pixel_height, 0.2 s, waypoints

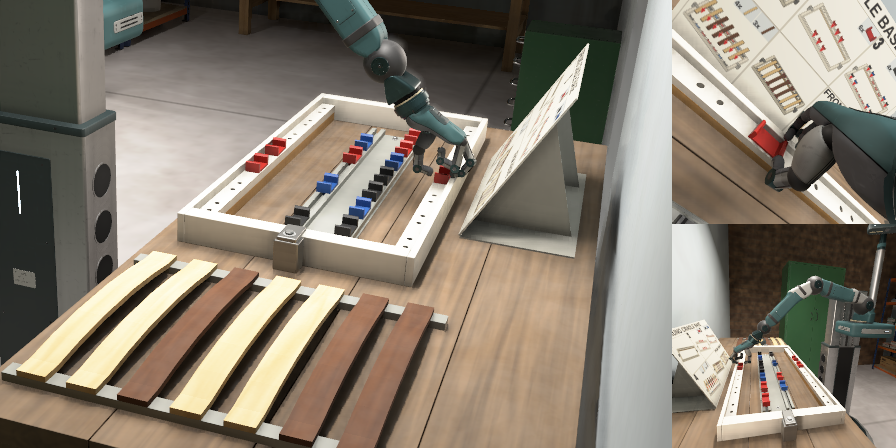R 235 604 1611, 4 100 -3, 96 -4 -26, 18, tips 17 23 107, 17 67 107, 6 44 63. Base. Camera 649, 3 40 92, 100 -7 0

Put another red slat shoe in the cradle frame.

R441178044500500500506t500498499i499508500m500500506 B500500500
